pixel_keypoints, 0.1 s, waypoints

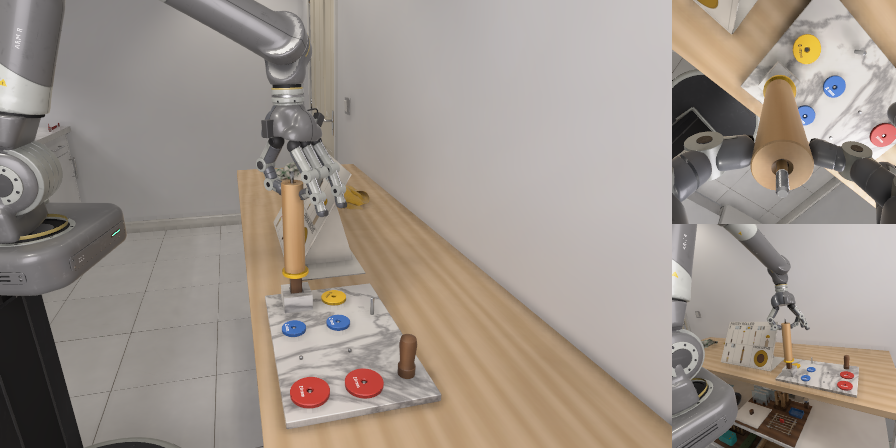R -84 -57 862, 3 94 34, 80 18 -58, 38, tips 0 -33 157, 30 94 176, 0 28 161, -30 96 176. Camera 516, 0 -93 -35

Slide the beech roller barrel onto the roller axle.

R453364500445451503470459497t500495501i500501500m500504500r500500500
